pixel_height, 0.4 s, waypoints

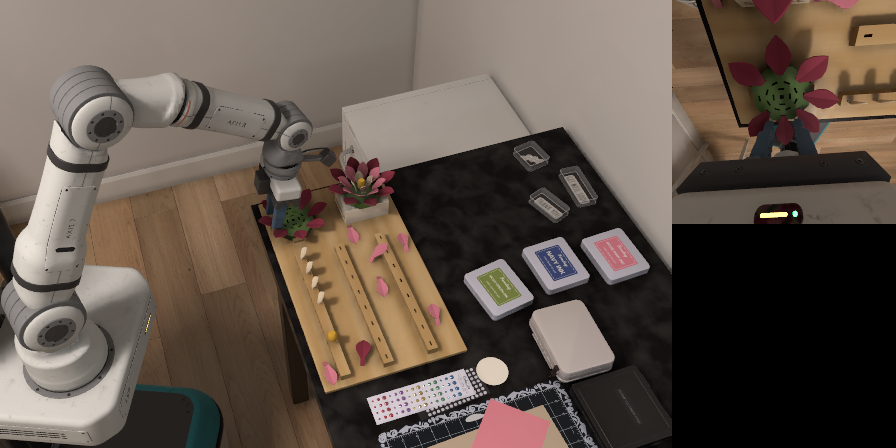R -139 1209 1046, -17 98 -8, 34 -1 -94, 28. Base. Camera 1258, -1 76 65, 100 2 0

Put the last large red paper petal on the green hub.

R274213053500500500501 B500500500
